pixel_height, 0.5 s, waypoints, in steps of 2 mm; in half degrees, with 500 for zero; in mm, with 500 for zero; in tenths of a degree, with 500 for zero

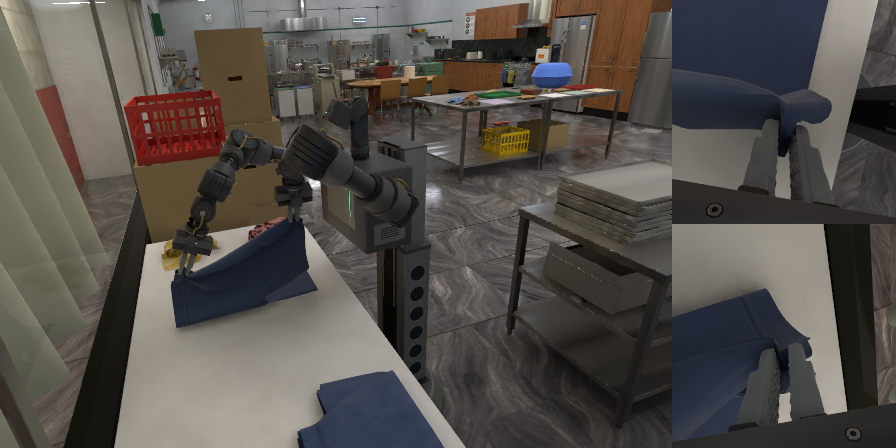R -500 620 1127, -41 90 -15, -85 -43 -30, 10. L -166 516 1260, -12 94 31, 94 0 34, 11. Base. Camera 1604, -2 40 92, 100 5 0

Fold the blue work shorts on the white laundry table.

R184274489498500505496 L297224536487499495494 B500500500
